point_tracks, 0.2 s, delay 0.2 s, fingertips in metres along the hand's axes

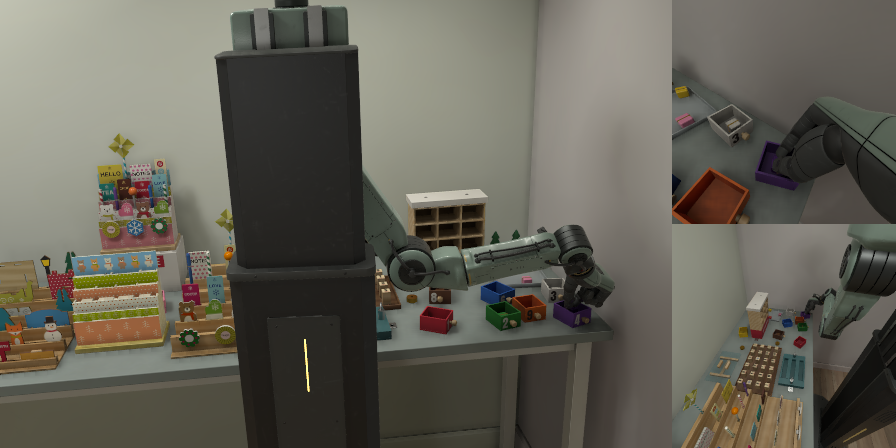R 575 188 1592, -14 74 66, 94 -10 31, 0, tips 19 46 149, 22 66 150, 8 53 82, -13 50 73. Base. Camera 781, -5 -94 -33
0: (592.5, 266.6, 1.513)
1: (569.1, 301.4, 1.589)
2: (576.0, 300.3, 1.595)
3 thumb: (0.019, 0.046, 0.149)
4 index: (0.022, 0.066, 0.150)
5 middle: (0.008, 0.053, 0.082)
6 ring: (-0.013, 0.050, 0.073)
base: (0.000, 0.000, 0.000)

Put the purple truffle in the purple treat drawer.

0: (592.2, 269.1, 1.515)
1: (569.0, 303.9, 1.591)
2: (575.9, 302.7, 1.597)
3 thumb: (0.019, 0.049, 0.148)
4 index: (0.022, 0.063, 0.149)
6 ring: (-0.013, 0.049, 0.074)
